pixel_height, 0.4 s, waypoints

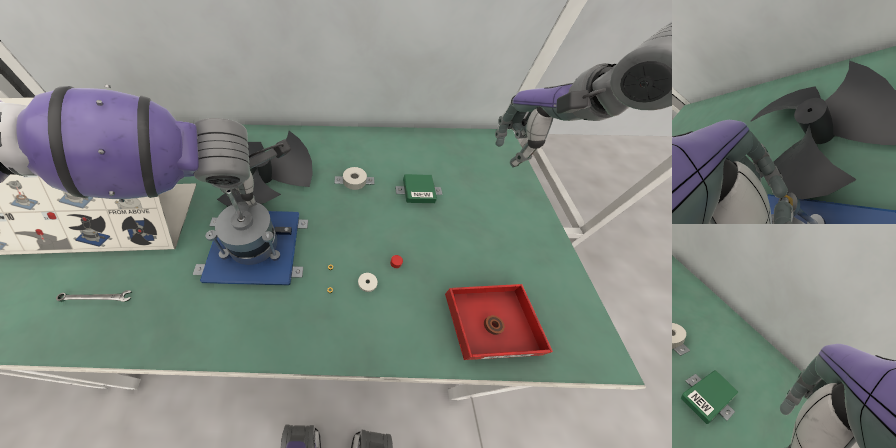R 304 335 394, 0 100 0, -15 0 99, 22, tips 15 21 124, 15 73 126, 7 43 74, -10 40 66. L -180 447 377, 7 100 -1, 56 -5 -83, 0, tips 17 -35 106, 19 -55 108, 7 -44 68, -10 -40 60. Base. Head 4 55. Camera 537, 0 82 57, 100 0 0

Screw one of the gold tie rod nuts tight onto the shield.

R508148202500500500500t500500500i500499500m500501499r500500500 L248197089500587500500t501494498i501506497m500500495r500499497 B500500500
